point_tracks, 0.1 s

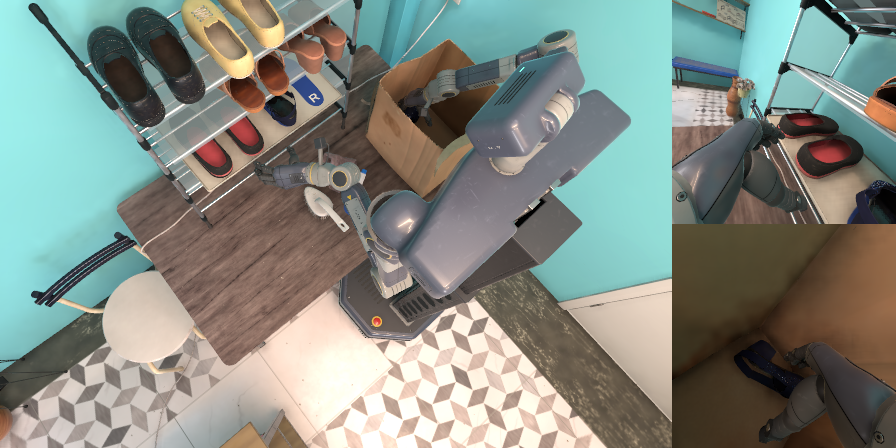R 283 -382 1512, 19 42 89, -80 -46 39, 96, tips 15 -13 122, 21 104 125, 4 106 126, -13 107 122, -28 105 102. L -178 -189 1206, -50 -52 69, 84 -48 24, 90, tips 15 6 124, 21 -99 126, 4 -99 125, -12 -99 122, -27 -97 106. Base. Camera 1467, 5 -30 -95
0: (413.0, 93.5, 1.406)
1: (428.3, 122.5, 1.490)
2: (400.1, 110.9, 1.535)
3: (0.015, -0.013, 0.122)
4: (0.021, 0.104, 0.125)
5: (0.004, 0.106, 0.126)
6: (-0.013, 0.107, 0.122)
7: (-0.028, 0.105, 0.102)
10: (290.6, 175.7, 1.122)
11: (289.5, 148.6, 1.219)
12: (255.8, 165.5, 1.192)
13: (0.015, 0.006, 0.124)
14: (0.021, -0.099, 0.126)
15: (0.004, -0.099, 0.125)
16: (-0.012, -0.099, 0.122)
17: (-0.027, -0.097, 0.106)
base: (0.000, 0.000, 0.000)

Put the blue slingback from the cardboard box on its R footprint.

0: (409.7, 97.5, 1.436)
1: (425.1, 125.4, 1.520)
2: (397.6, 113.9, 1.565)
3: (0.015, -0.013, 0.123)
4: (0.021, 0.105, 0.125)
10: (290.6, 175.7, 1.122)
11: (289.5, 148.7, 1.219)
12: (255.8, 165.5, 1.192)
17: (-0.028, -0.100, 0.105)
